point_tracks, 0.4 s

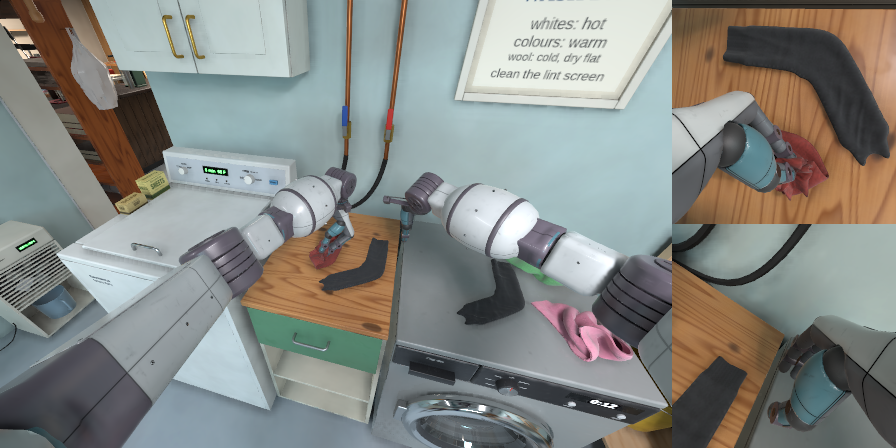R 243 24 923, -1 80 60, 23 -58 78, 47, tips 21 24 153, 30 91 154, 5 92 154. L -33 91 927, -60 77 22, -67 -33 -66, 0, tips 20 -43 154, 31 -61 154, 6 -61 153. Base. Head 9 37. Camera 1521, 0 -80 -61
0: (410.0, 200.9, 0.851)
1: (403.6, 235.7, 0.896)
2: (404.2, 224.3, 0.949)
3: (0.021, 0.024, 0.153)
4: (0.030, 0.091, 0.154)
5: (0.005, 0.092, 0.154)
10: (346.1, 222.5, 0.900)
11: (323.6, 247.9, 0.920)
12: (327.6, 249.4, 0.933)
13: (0.020, -0.043, 0.154)
14: (0.031, -0.061, 0.154)
15: (0.006, -0.061, 0.153)
base: (0.000, 0.000, 0.000)
head: (0.151, 0.650)

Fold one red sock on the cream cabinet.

0: (410.0, 200.9, 0.851)
1: (403.6, 235.7, 0.897)
2: (404.1, 224.4, 0.949)
4: (0.030, 0.092, 0.154)
10: (347.1, 220.7, 0.909)
11: (325.4, 246.7, 0.926)
12: (329.1, 248.0, 0.940)
13: (0.025, -0.074, 0.142)
14: (0.028, -0.042, 0.146)
15: (0.007, -0.053, 0.150)
